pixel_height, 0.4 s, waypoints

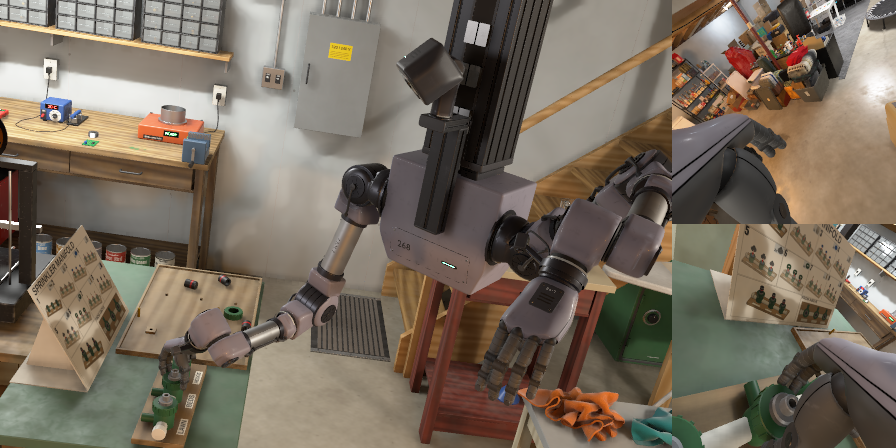R -233 1067 1576, -1 100 0, -66 0 75, 59, tips 12 9 124, 24 83 126, 5 84 125, -12 43 56, -28 40 51. L 322 513 880, 0 100 0, 63 0 78, 96, tips 15 12 123, 26 -105 124, 5 -106 125, -16 -106 122, -40 -102 103. Base. Camera 1148, 6 36 93, 99 -16 0

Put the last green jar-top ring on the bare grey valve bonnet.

R176371095500500500509t502496500i500505500m500505500r500498509l500497508 L507370634 B500500500
